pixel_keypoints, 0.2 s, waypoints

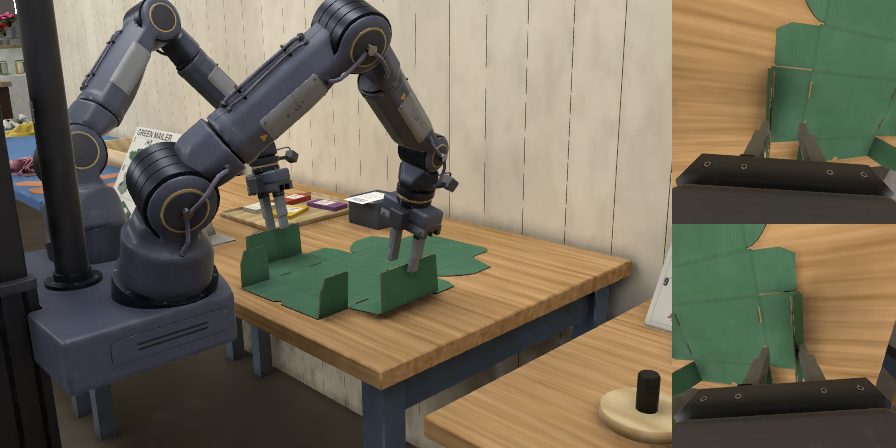R 127 67 1384, -12 89 43, 66 39 -64, 41. L -134 0 1661, 19 98 9, 65 -6 -76, 40. Base. Camera 531, -4 -96 -27

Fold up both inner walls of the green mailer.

R573493511544553518563579526 L434448503458516490444528490 B500500500
